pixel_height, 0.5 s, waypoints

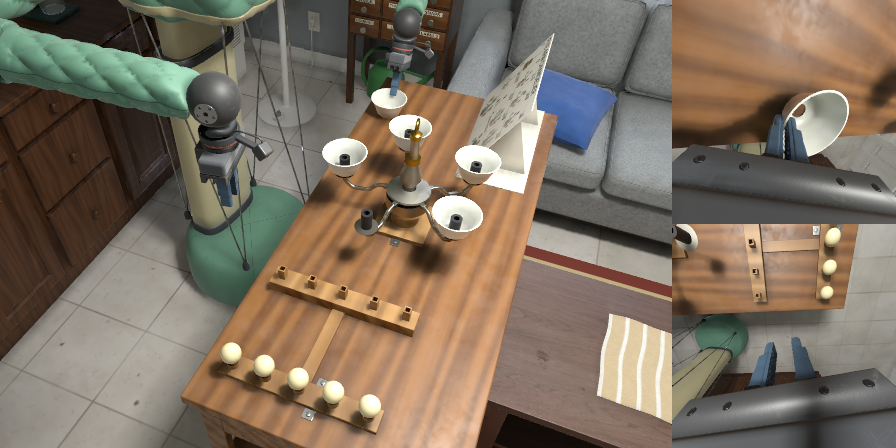R -189 749 804, 0 100 0, -20 0 -98, 22. L 197 1046 1609, -14 93 -35, -34 -38 -86, 5. Camera 1101, 1 72 70, 100 -1 0

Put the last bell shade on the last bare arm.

R229194351 L384087165500499500495
